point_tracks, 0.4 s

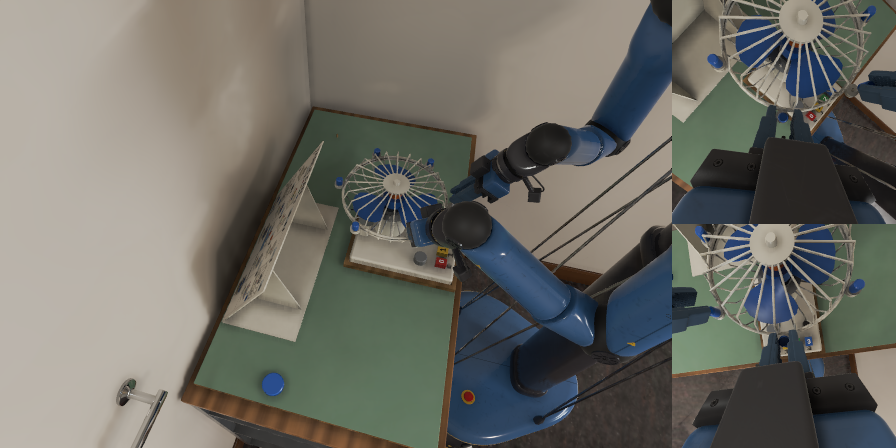R 275 -64 926, -51 37 77, 25 -80 55, 15. L 175 15 869, -14 6 99, 96 -22 15, 23. Base. Camera 1806, 0 -57 -82
0: (500.9, 169.7, 0.833)
1: (456.3, 200.7, 0.916)
2: (457.6, 188.9, 0.935)
10: (440.0, 227.5, 0.750)
11: (427.3, 228.1, 0.872)
12: (408.3, 232.5, 0.866)
base: (0.000, 0.000, 0.000)

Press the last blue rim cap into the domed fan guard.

0: (500.3, 172.4, 0.842)
1: (456.5, 200.4, 0.929)
2: (457.2, 193.6, 0.940)
10: (440.3, 227.3, 0.751)
11: (427.4, 227.9, 0.872)
12: (408.5, 232.4, 0.866)
